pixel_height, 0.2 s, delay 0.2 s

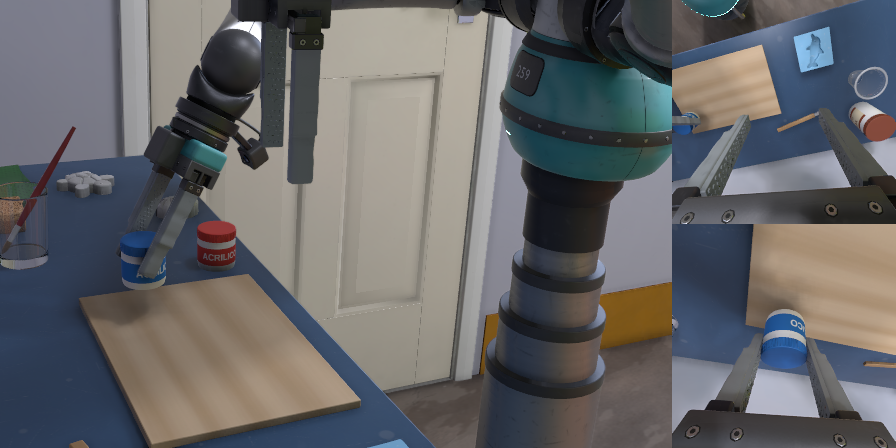R -188 418 947, -40 87 -29, 59 0 -81, 45. L -27 219 713, 0 100 0, 28 0 -96, 80. Camera 491, 2 36 93, 100 -5 0

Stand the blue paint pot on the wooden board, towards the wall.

R136293066499490500490 L285147272
